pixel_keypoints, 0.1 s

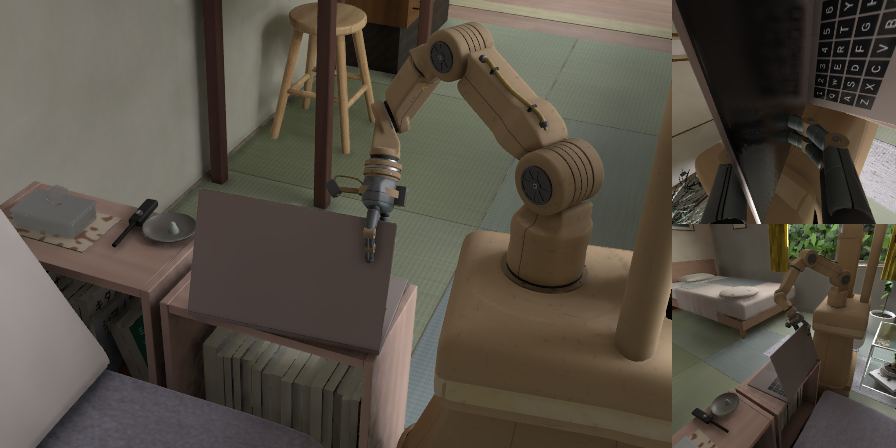R 54 51 1451, -15 98 -11, 20 14 97, 0, tips 0 -6 119, 10 9 122, -10 8 122. Camera 1066, 3 -85 -53

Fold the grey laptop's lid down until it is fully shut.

R547441523535546518536549514t500526481i500476486m500477487
